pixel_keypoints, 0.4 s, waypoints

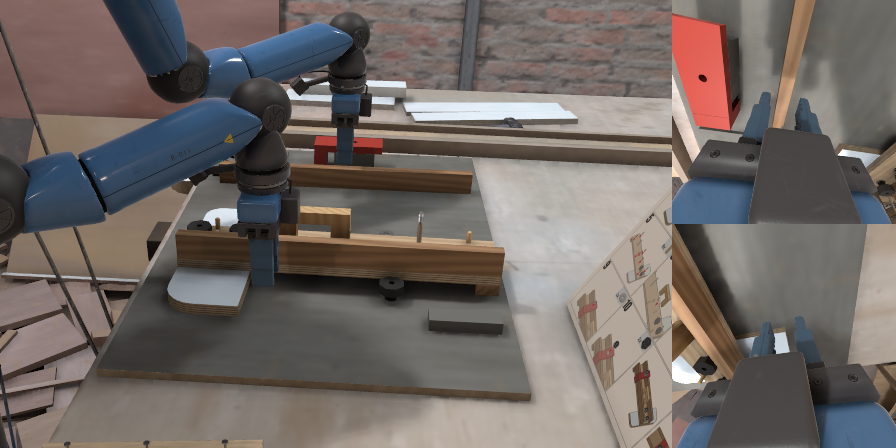R -94 61 1006, -1 89 46, -8 45 -89, 29. L 17 -133 1417, -2 89 46, -6 46 -89, 35. Base. Camera 1411, 2 -89 -46

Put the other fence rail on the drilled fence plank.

R401477478408585480401615479 L510301500507402498509384502 B500500500
